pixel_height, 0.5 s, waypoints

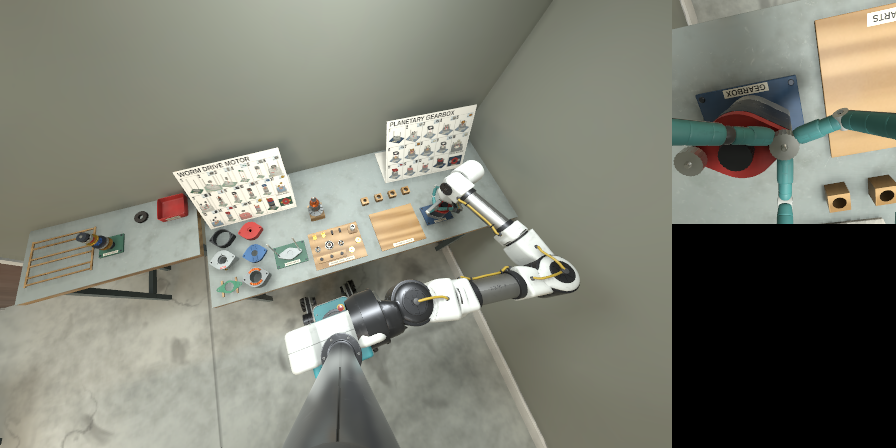R 442 944 430, 0 100 0, -91 0 42, 18, tips 0 -15 165, 14 7 166, -13 9 166. Base. Camera 1008, -1 93 36, 100 1 0

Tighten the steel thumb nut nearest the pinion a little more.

R432209065500556499485t500521486i473487483m523484483 B500500500
